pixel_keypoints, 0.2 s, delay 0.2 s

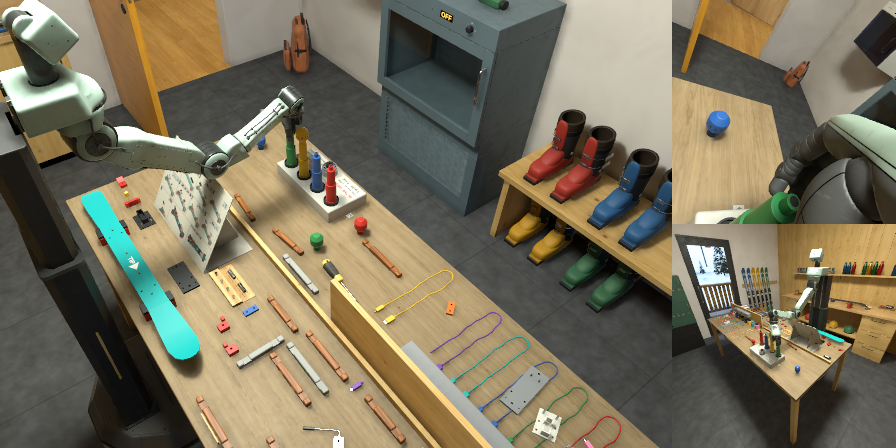R -175 -344 2136, 0 71 71, -3 -71 70, 25, tips 20 32 149, 31 77 150, 8 76 150, -13 51 67. Base. Camera 2298, 0 -71 -71

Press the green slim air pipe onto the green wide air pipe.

R451324500453371497454357503t500492500i500510500m500512500r500498509 B500500500
